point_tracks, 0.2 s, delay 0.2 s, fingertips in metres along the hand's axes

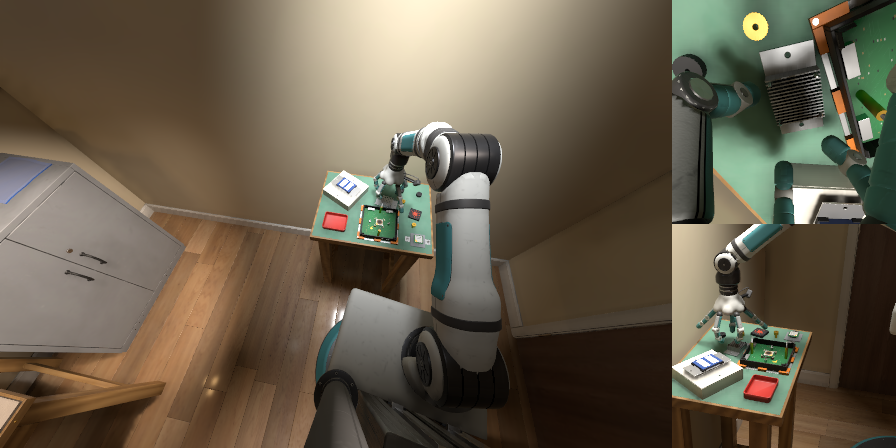R 226 -141 986, -3 53 85, -100 3 -5, 69, tips 0 -43 147, 113 -37 129, 25 34 147, -25 34 147, -113 -37 129. Camera 834, 0 -51 -86
0: (393.0, 171.1, 0.884)
1: (396.2, 190.7, 0.988)
2: (376.3, 191.1, 0.984)
3 thumb: (0.000, -0.043, 0.147)
4 index: (0.113, -0.037, 0.129)
5 middle: (0.025, 0.034, 0.147)
6 ring: (-0.025, 0.034, 0.147)
7 little: (-0.113, -0.037, 0.129)

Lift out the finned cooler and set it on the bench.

0: (393.8, 173.2, 0.880)
1: (397.6, 195.4, 0.975)
2: (377.3, 191.2, 0.986)
